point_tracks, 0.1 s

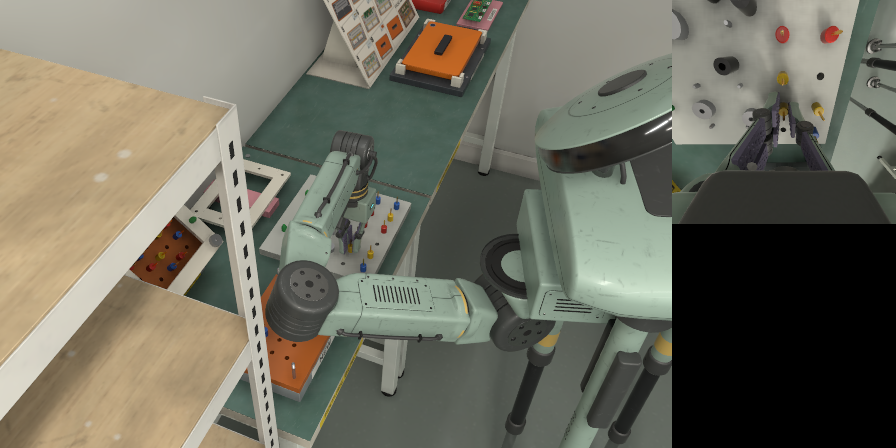R 32 39 1478, 1 71 71, 91 28 -29, 11. Base. Camera 1094, 0 -71 -71
0: (350.6, 199.8, 1.393)
1: (343.5, 239.8, 1.483)
2: (357.0, 244.0, 1.474)
base: (0.000, 0.000, 0.000)

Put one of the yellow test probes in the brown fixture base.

0: (350.7, 198.5, 1.391)
1: (345.8, 239.3, 1.479)
2: (354.7, 242.1, 1.473)
